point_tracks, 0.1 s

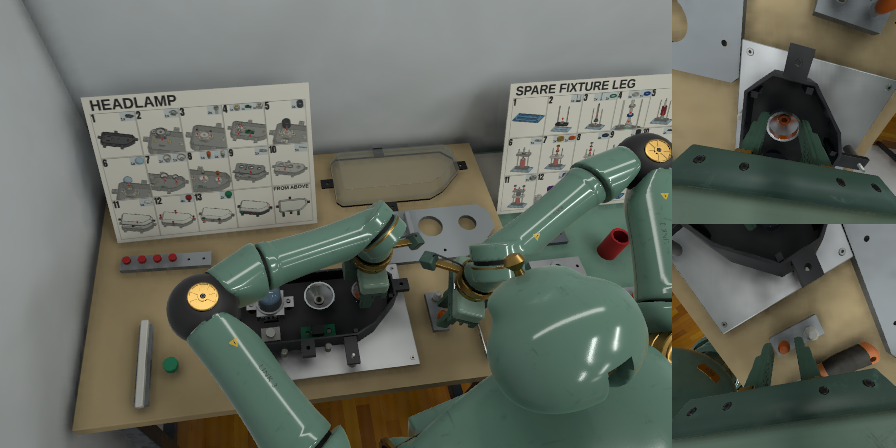R 203 167 940, -21 53 82, 15 -81 57, 30. L 52 128 959, -6 57 82, 14 82 -56, 42. Base. Camera 902, 4 -57 -82
0: (470.7, 284.3, 0.841)
1: (442.5, 324.1, 0.926)
2: (443.2, 300.0, 0.954)
10: (369.4, 257.7, 0.861)
11: (365.0, 304.4, 0.942)
12: (359.4, 275.6, 0.976)
base: (0.000, 0.000, 0.000)

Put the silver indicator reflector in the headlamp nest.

0: (471.4, 284.3, 0.841)
1: (443.3, 316.7, 0.934)
2: (443.6, 307.0, 0.945)
10: (369.4, 258.0, 0.861)
11: (365.7, 308.1, 0.938)
12: (358.8, 272.8, 0.980)
